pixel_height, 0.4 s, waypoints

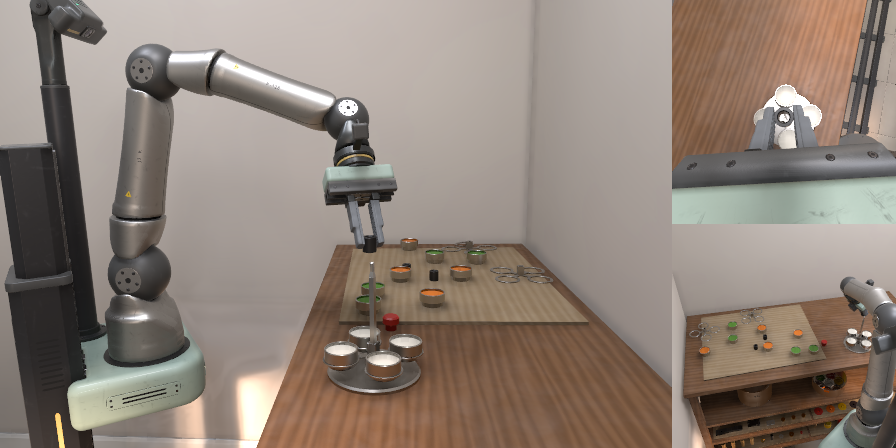R 47 189 828, 13 82 -56, -98 0 -22, 20. Base. Camera 406, -1 19 98, 100 3 0

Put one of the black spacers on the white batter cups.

R371250202500500500492 B500500500
